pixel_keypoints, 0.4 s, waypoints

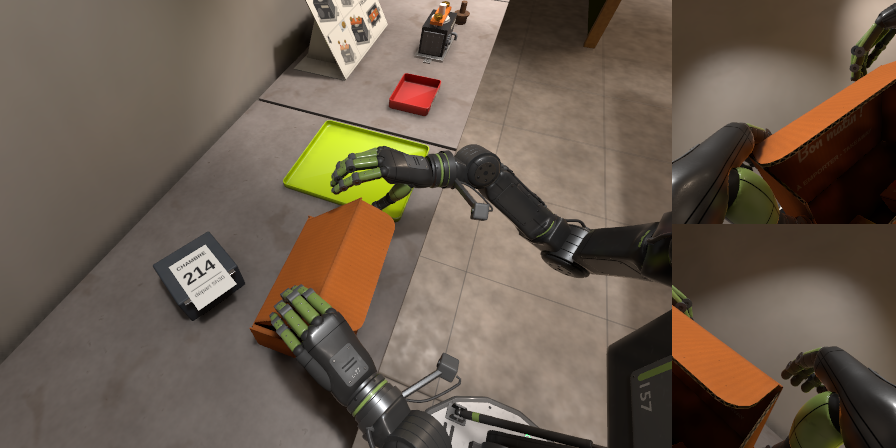R 33 -44 631, -79 46 42, -60 -42 -68, 78, tips 14 0 125, 21 93 125, 4 93 126, -13 92 122, -28 93 108. L -44 137 536, -53 -13 84, 40 83 39, 67, tips 16 -6 125, 21 -89 125, 4 -88 125, -12 -84 122, -28 -85 109. Base. Camera 645, -2 -61 -79

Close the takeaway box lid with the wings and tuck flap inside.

R582361382558455424508421458t500499500i500502500m500502500r500504500l501502499 L516684502482662500458603503t499501500i500501500m500500500r500500500l500500500 B500500500
